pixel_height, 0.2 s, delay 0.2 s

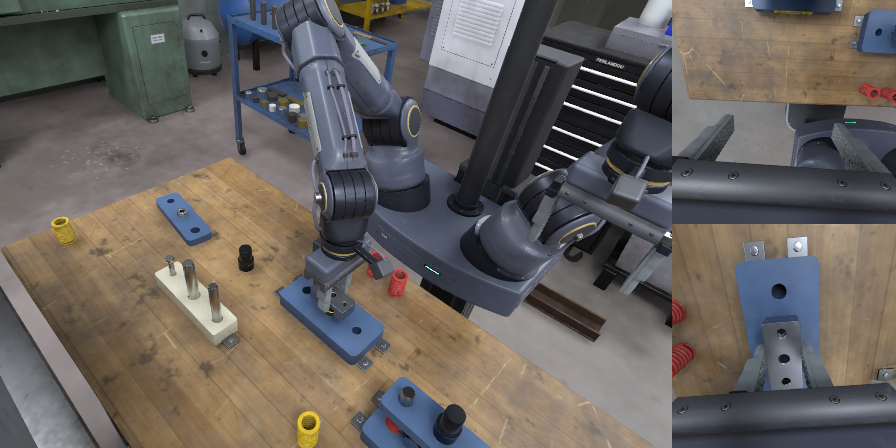R 48 573 478, -1 100 -1, -68 -1 -74, 36. L 346 345 380, 0 100 0, -70 0 71, 110. Base. Camera 636, 6 64 76, 100 -9 0

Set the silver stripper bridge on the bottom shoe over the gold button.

R331304039500500499490 L579255290500500500500 B500500500
